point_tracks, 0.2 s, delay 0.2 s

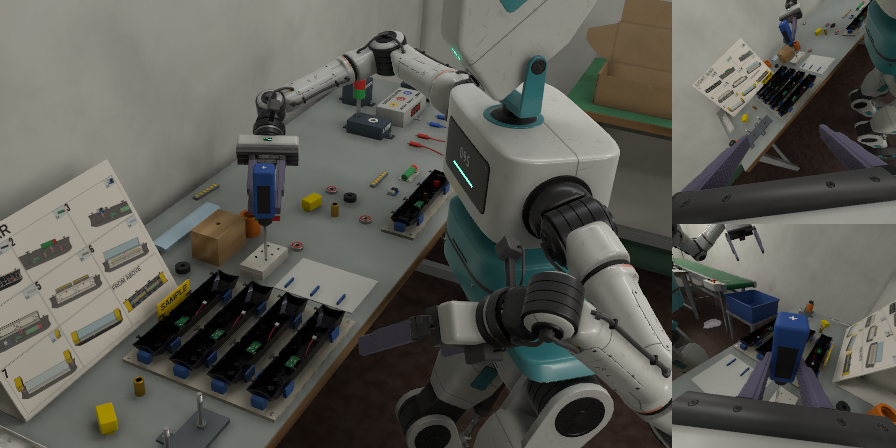R -144 -36 1693, -1 84 -54, -100 -2 -2, 42. L 99 164 1128, -54 29 79, 83 10 54, 128. Base. Camera 1009, 3 -85 -52
0: (266.5, 157.4, 1.757)
1: (278.8, 205.4, 1.694)
2: (248.2, 204.8, 1.693)
10: (468.1, 327.9, 1.033)
11: (450.1, 345.7, 1.168)
12: (363.3, 343.7, 1.087)
base: (0.000, 0.000, 0.000)

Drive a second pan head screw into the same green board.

0: (266.4, 152.3, 1.751)
1: (276.3, 200.2, 1.687)
2: (250.5, 199.7, 1.687)
10: (468.3, 328.0, 1.033)
11: (450.3, 345.7, 1.168)
12: (363.5, 343.7, 1.087)
